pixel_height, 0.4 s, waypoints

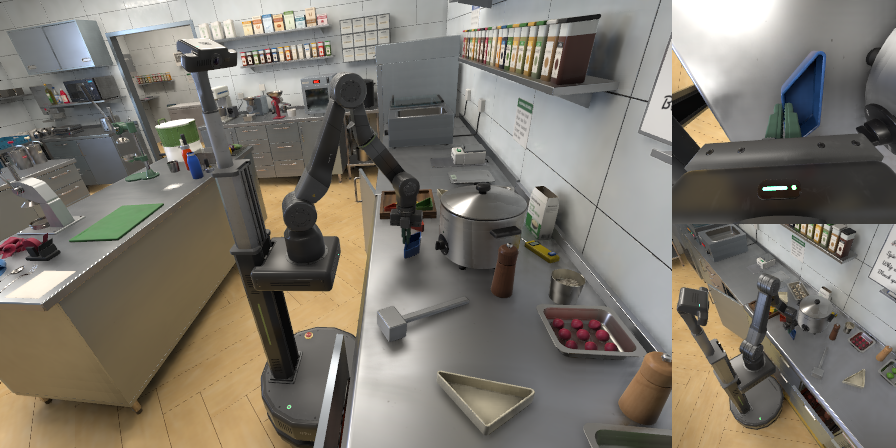R 193 670 1040, -1 100 0, 96 1 -29, 3. Base. Camera 715, -5 48 88, 99 11 0

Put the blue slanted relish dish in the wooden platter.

R407219105500498500497
